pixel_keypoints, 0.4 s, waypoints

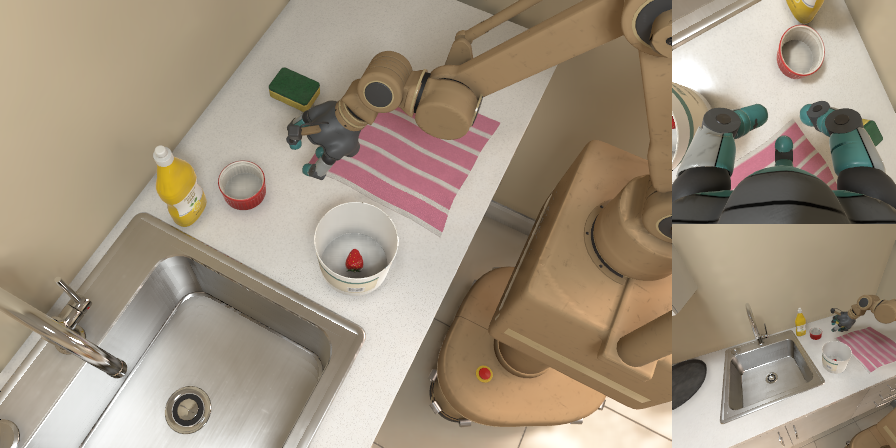R -45 -127 1043, -55 41 73, -2 -88 48, 40, tips 0 -30 119, 26 15 120, -26 15 119. Camera 1941, 0 -42 -91

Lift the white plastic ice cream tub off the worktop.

R574379463536463460527424458i500500500m500500500
